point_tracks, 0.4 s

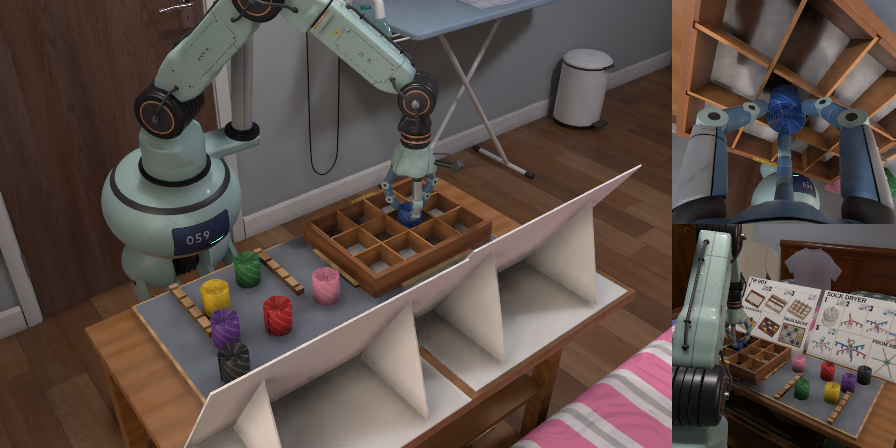R 157 -37 1442, 0 83 56, -80 34 -49, 43, tips 0 -29 146, 26 16 146, -25 15 146. Base. Camera 869, -1 -83 -56
0: (413.3, 154.8, 1.374)
1: (420.9, 200.4, 1.457)
2: (398.4, 210.1, 1.426)
3: (0.000, -0.029, 0.146)
4: (0.026, 0.016, 0.146)
5: (-0.025, 0.015, 0.146)
base: (0.000, 0.000, 0.000)

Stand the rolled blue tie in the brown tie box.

0: (413.6, 156.7, 1.377)
1: (418.6, 203.2, 1.456)
2: (401.4, 210.6, 1.433)
3: (0.000, -0.022, 0.144)
4: (0.017, 0.011, 0.144)
5: (-0.014, 0.009, 0.142)
